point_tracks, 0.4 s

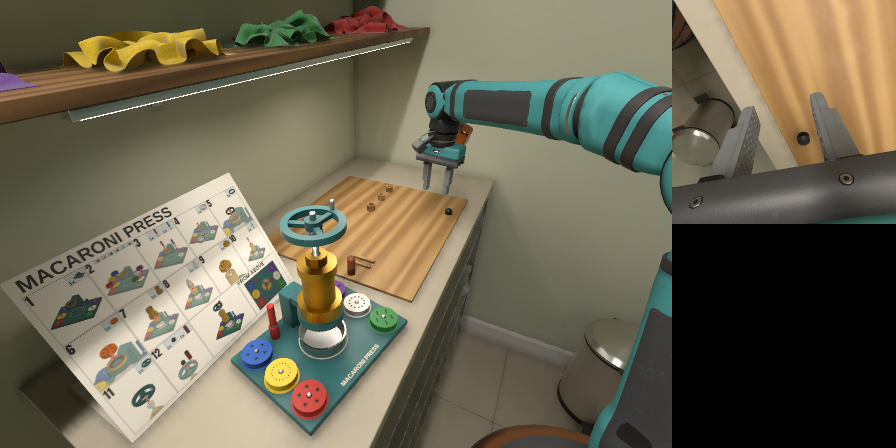R 267 -98 915, 3 85 52, -76 -31 57, 44. Camera 559, -4 -85 -52
0: (440.7, 142.6, 0.853)
1: (446.3, 189.6, 0.897)
2: (424.0, 183.5, 0.933)

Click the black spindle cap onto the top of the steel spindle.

0: (452.9, 155.3, 0.956)
1: (457.6, 196.8, 1.001)
2: (437.1, 191.0, 1.037)
